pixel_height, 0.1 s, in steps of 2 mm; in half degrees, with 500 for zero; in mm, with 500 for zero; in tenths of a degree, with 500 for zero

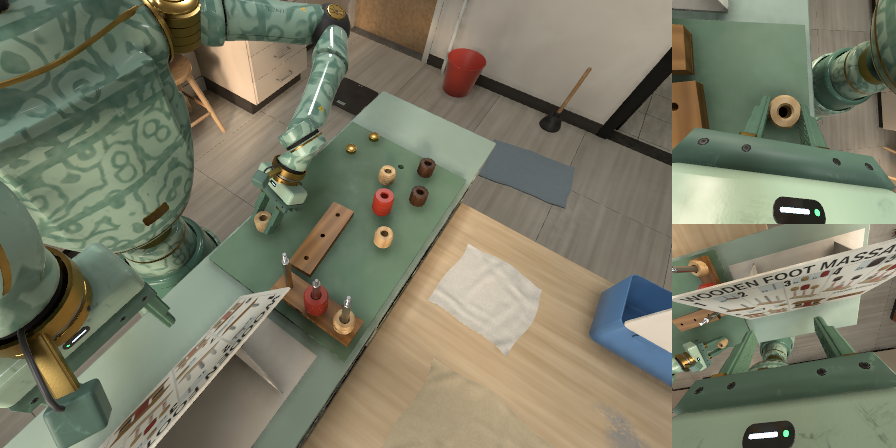R -191 360 80, 0 100 0, -58 0 -82, 80. L -132 639 419, -42 83 -35, -64 0 76, 38. Base. Camera 1552, 4 84 55, 100 -4 0

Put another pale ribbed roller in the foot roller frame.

R124352596500500500500 L262219459500500500462 B500500500
